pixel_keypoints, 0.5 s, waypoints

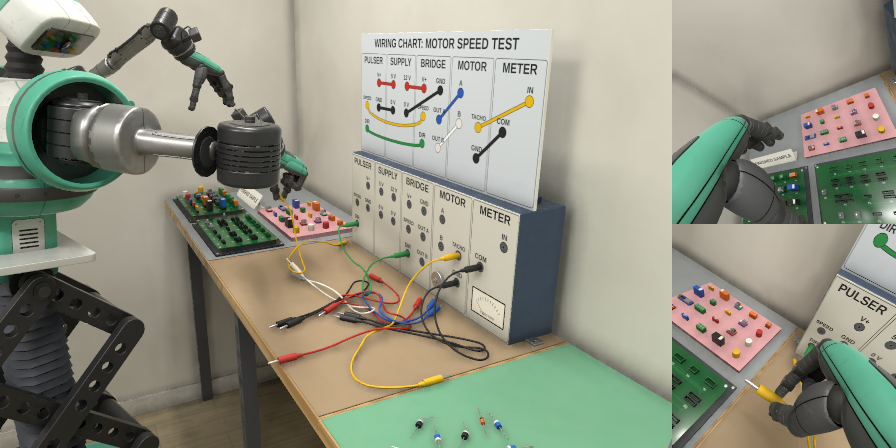R -129 -71 1339, -20 82 54, 78 -19 59, 0, tips 15 37 125, 16 58 126, 6 46 63, -10 43 56, -22 42 51. L -319 -308 1466, 1 95 31, -70 23 -67, 96, tips 15 12 123, 21 -106 124, 4 -106 125, -13 -107 122, -28 -104 102. Base. Camera 510, -1 -95 -31

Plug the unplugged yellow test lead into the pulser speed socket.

R448374499443442507451441502t501511497i502490497m500500500r499500500l500500500 L372248500 B500500500
